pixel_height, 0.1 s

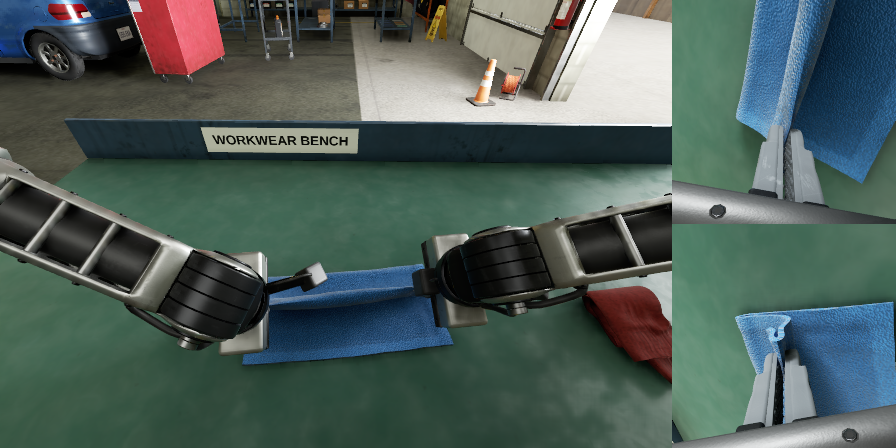R 143 387 284, -5 86 51, 9 51 -85, 4. L -113 385 252, -5 86 51, 9 52 -85, 4. Base. Head 0 41. Camera 662, 0 66 75, 100 0 0

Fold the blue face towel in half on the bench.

R425293266502500500497 L261311267502500501498 E499501
